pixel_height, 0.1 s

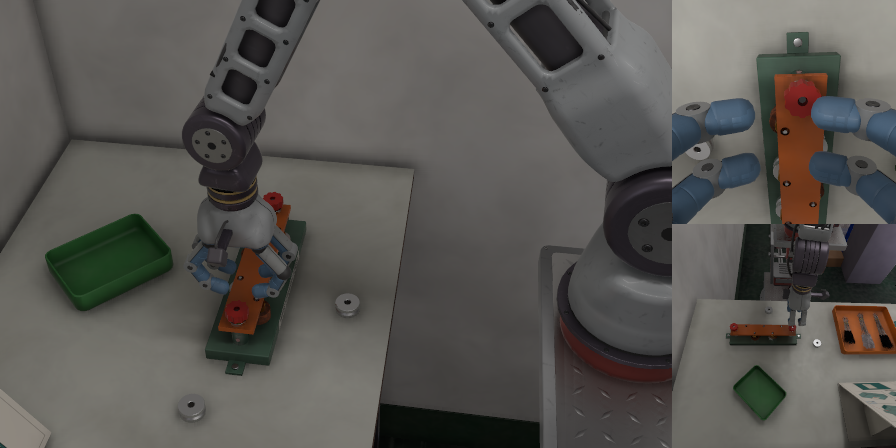R -131 840 821, 1 100 0, -99 1 16, 30, tips 18 -23 130, 18 23 131, -18 23 131, -18 -23 131. Base. Camera 972, -1 67 74, 100 2 0

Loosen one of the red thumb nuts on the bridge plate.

R241285130500501500501t500500500i500500500m500500500r500500500 B500500500
